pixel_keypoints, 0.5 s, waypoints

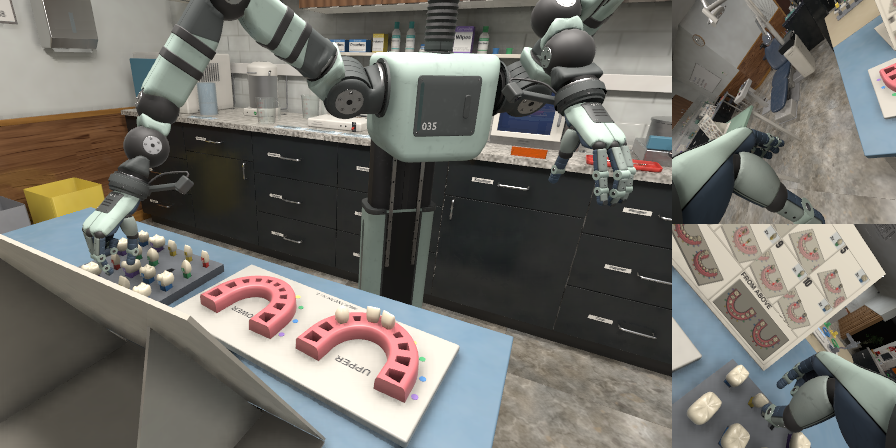R -360 66 647, -1 92 39, -48 33 -81, 14, tips 13 20 105, 13 58 105, 5 36 62, -9 34 55. L 351 -54 565, -2 92 39, -20 -39 90, 81, tips 13 10 103, 18 -89 104, 3 -89 105, -11 -90 102. Base. Camera 395, 2 -92 -39

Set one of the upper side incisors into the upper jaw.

R274485520298576521277592515t500500500i500500500m500500500r500500499 B500500500
